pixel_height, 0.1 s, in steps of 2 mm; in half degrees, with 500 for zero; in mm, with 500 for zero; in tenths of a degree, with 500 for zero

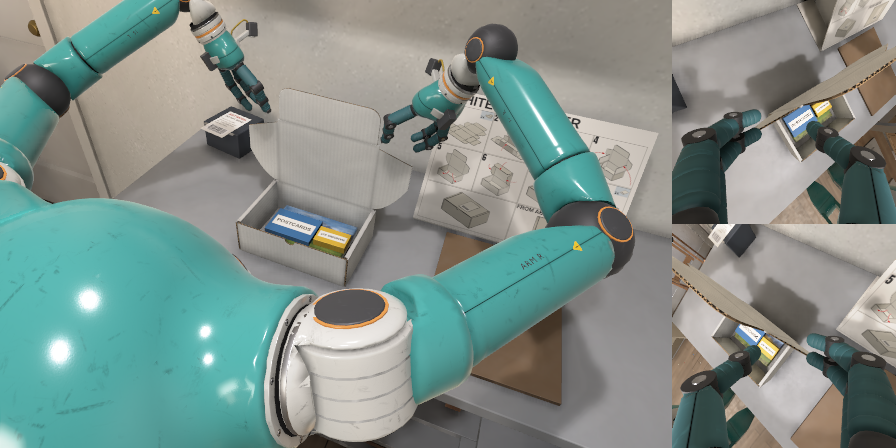R 148 441 736, -37 86 36, 92 26 30, 50, tips 0 -34 145, 12 33 146, -12 33 146. L -135 440 849, 48 88 1, 52 -28 -81, 50, tips 0 34 146, 12 -33 146, -12 -33 147. Base. Camera 1503, 3 67 75, 100 -5 0

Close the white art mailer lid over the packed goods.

R394147519500500500501t500500500i500500500m500500500 L264114519500500500499t500500500i500500500m500500500 B500500500
